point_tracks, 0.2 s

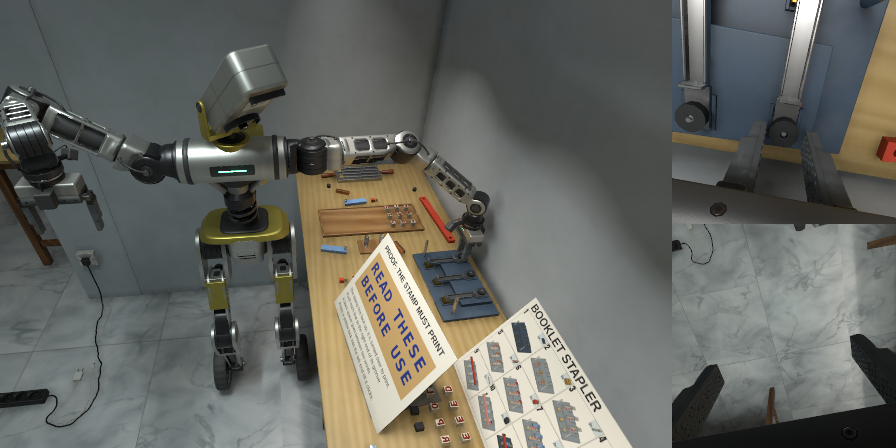R -584 4 903, -4 78 63, 99 -7 14, 110. L 436 97 1413, -4 78 63, -11 -63 77, 31. Base. Camera 1009, 4 -78 -63
0: (47.1, 178.7, 0.828)
1: (36.8, 227.0, 0.893)
2: (100.7, 222.9, 0.912)
10: (470.3, 224.2, 1.338)
11: (459.3, 246.4, 1.433)
12: (464.5, 256.5, 1.393)
base: (0.000, 0.000, 0.000)

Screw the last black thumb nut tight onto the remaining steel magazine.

0: (47.1, 178.7, 0.828)
1: (36.9, 227.1, 0.894)
2: (100.8, 222.9, 0.912)
10: (469.7, 225.0, 1.341)
11: (456.1, 247.7, 1.433)
12: (466.7, 256.6, 1.399)
